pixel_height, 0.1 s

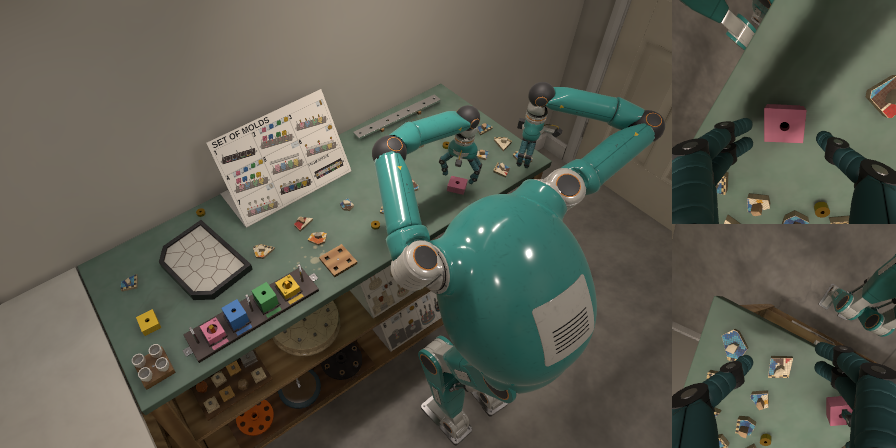R 523 1245 1303, 1 100 0, -42 0 -91, 67, tips 0 -43 145, 12 42 147, -12 42 147. L 309 1289 1272, -1 100 0, -93 -1 38, 70, tips 0 44 145, 12 -42 147, -12 -42 147. Base. Camera 1354, -6 76 64, 100 7 0

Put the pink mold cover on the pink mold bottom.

R526154108500500500501t500500500i500500500m500500500 L458175055500500500501t500500501i500499500m500499500
